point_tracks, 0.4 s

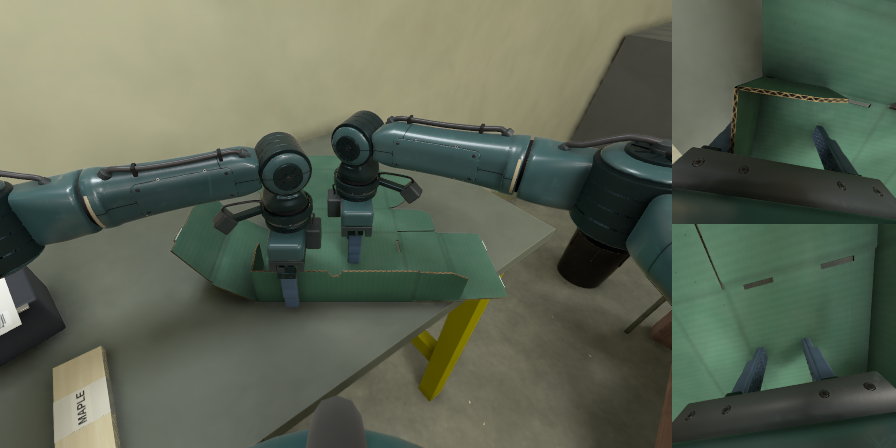R 31 37 585, -1 74 67, 0 67 -74, 49. L -67 86 529, -1 76 64, 0 -64 76, 84. Base. Head 0 42. Camera 430, 0 -75 -66
0: (355.2, 189.7, 0.505)
1: (351.4, 230.5, 0.611)
2: (352.9, 258.0, 0.559)
10: (287.5, 218.6, 0.452)
11: (296.9, 252.7, 0.569)
12: (290.7, 301.8, 0.489)
base: (0.000, 0.000, 0.000)
head: (0.001, 0.731)

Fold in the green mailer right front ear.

0: (372.7, 163.0, 0.454)
1: (365.5, 209.3, 0.568)
2: (369.5, 246.0, 0.500)
10: (289.4, 225.0, 0.470)
11: (298.0, 259.7, 0.585)
12: (291.6, 307.2, 0.501)
